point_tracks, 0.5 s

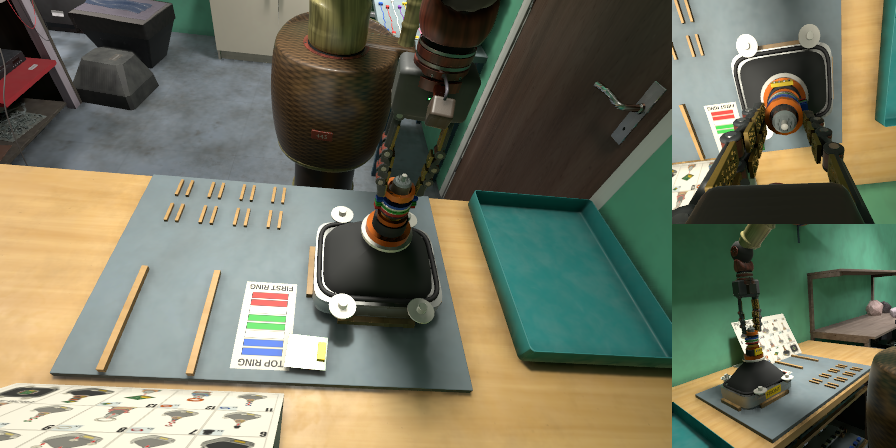R 102 -67 540, -10 65 76, 99 15 1, 46. Base. Camera 1400, 10 -65 -75
0: (424.9, 109.2, 0.449)
1: (380.5, 176.1, 0.539)
2: (423.2, 182.4, 0.540)
base: (0.000, 0.000, 0.000)

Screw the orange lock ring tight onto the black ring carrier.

0: (424.5, 111.4, 0.451)
1: (382.3, 177.9, 0.542)
2: (420.8, 183.6, 0.542)
